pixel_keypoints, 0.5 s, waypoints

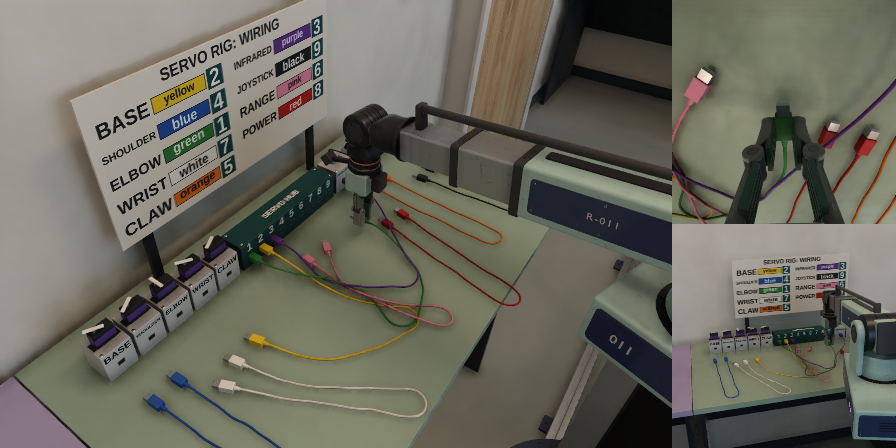R 58 -17 1182, -1 76 65, 55 -54 64, 15. Base. Camera 1608, 1 -76 -65

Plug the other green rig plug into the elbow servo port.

R495402411493479420498471413 B500500500
